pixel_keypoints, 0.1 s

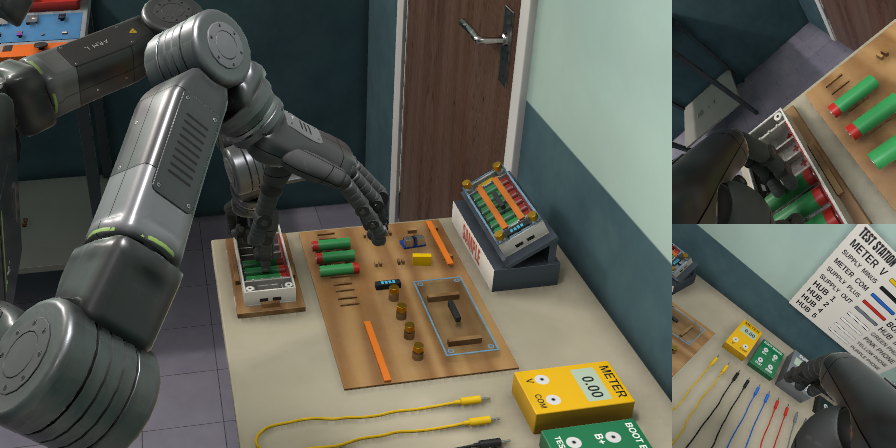R -22 5 951, 0 85 52, 98 -10 16, 96, tips 15 -12 123, 21 106 124, 4 106 125, -13 107 122, -28 104 102. L -112 52 1475, 2 91 41, 17 40 -90, 21, tips 15 -29 124, 23 -64 125, 6 -65 125, -10 -40 66, -21 -39 59. Base. Camera 856, 0 -85 -52

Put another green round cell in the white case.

R477345500 L430429500435544499432525502t500500500i500496501m501500500l500500500 B500500500
